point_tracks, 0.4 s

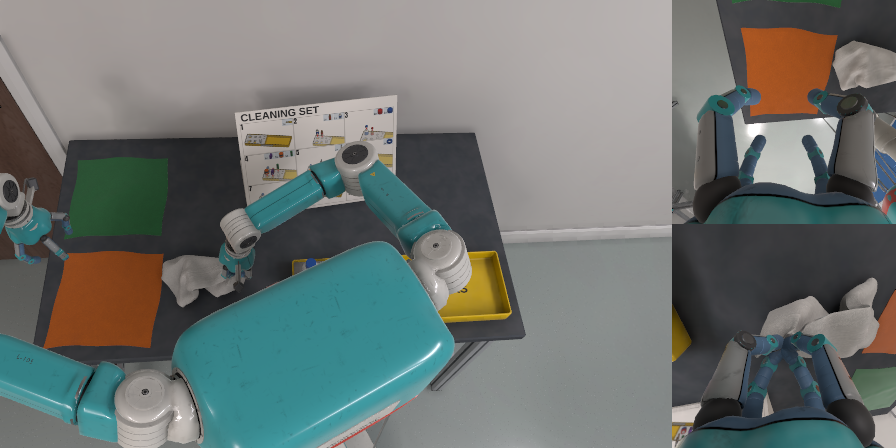R -249 115 1389, -21 48 85, -76 -63 17, 0, tips 0 -9 120, 5 0 118, 0 4 117, -7 0 119. L -607 44 1204, 7 47 88, 64 -69 33, 69, tips 0 42 123, 41 0 123, 0 -41 123, -41 0 123. Base. Camera 2167, 8 -48 -87
0: (237.0, 247.9, 1.287)
1: (237.2, 272.2, 1.387)
2: (231.3, 267.0, 1.391)
3: (0.000, -0.009, 0.120)
4: (0.005, 0.000, 0.118)
5: (0.000, 0.004, 0.117)
6: (-0.007, 0.000, 0.119)
10: (19.7, 216.5, 1.098)
11: (67.7, 229.0, 1.218)
12: (34.0, 258.6, 1.189)
13: (0.000, 0.042, 0.123)
14: (0.041, 0.000, 0.123)
15: (0.000, -0.041, 0.123)
16: (-0.041, 0.000, 0.123)
base: (0.000, 0.000, 0.000)

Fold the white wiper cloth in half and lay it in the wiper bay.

0: (255.2, 251.7, 1.312)
1: (254.0, 275.6, 1.412)
2: (248.1, 270.4, 1.415)
3: (0.000, 0.017, 0.099)
4: (-0.026, 0.000, 0.086)
5: (0.000, -0.025, 0.087)
6: (0.027, 0.000, 0.085)
10: (19.8, 216.5, 1.099)
11: (67.7, 229.0, 1.219)
12: (33.9, 258.6, 1.189)
15: (0.000, -0.042, 0.123)
